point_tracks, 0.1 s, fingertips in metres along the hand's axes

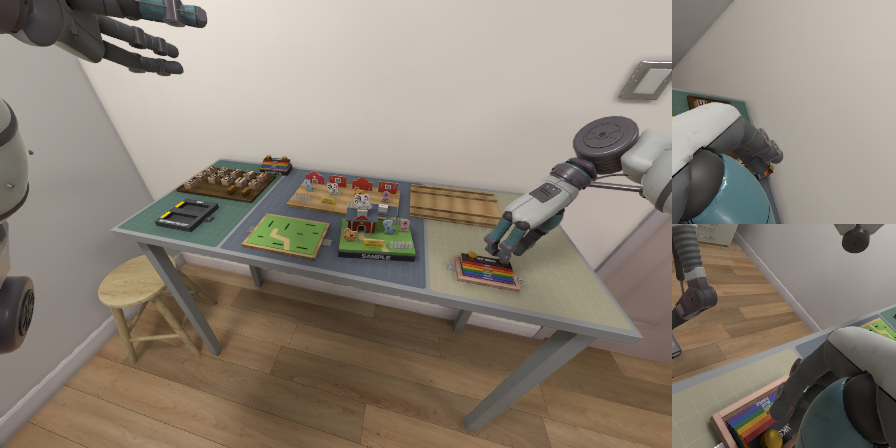R 394 60 557, -1 78 62, -97 16 -21, 28, tips 22 34 153, 34 82 154, 9 83 154. L -227 -267 355, 72 -25 65, 69 13 -71, 119, tips 21 14 152, 30 -130 154, 6 -130 154. Base. Camera 455, 0 -79 -62
0: (537.0, 206.0, 0.482)
1: (518.1, 247.9, 0.562)
2: (500.7, 251.7, 0.552)
3 thumb: (0.022, 0.034, 0.153)
4 index: (0.034, 0.082, 0.154)
5 middle: (0.009, 0.083, 0.154)
10: (55.9, 11.9, 0.276)
11: (190.4, 15.7, 0.305)
12: (167.1, 54.9, 0.404)
13 thumb: (0.021, 0.014, 0.152)
14 index: (0.030, -0.130, 0.154)
15 middle: (0.006, -0.130, 0.154)
base: (0.000, 0.000, 0.000)

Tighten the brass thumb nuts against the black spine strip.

0: (534.5, 205.6, 0.484)
1: (513.0, 245.4, 0.569)
2: (503.8, 254.7, 0.545)
4 index: (0.034, 0.083, 0.155)
10: (55.3, 12.4, 0.276)
11: (189.9, 16.0, 0.305)
12: (166.8, 55.1, 0.404)
13 thumb: (0.021, 0.013, 0.152)
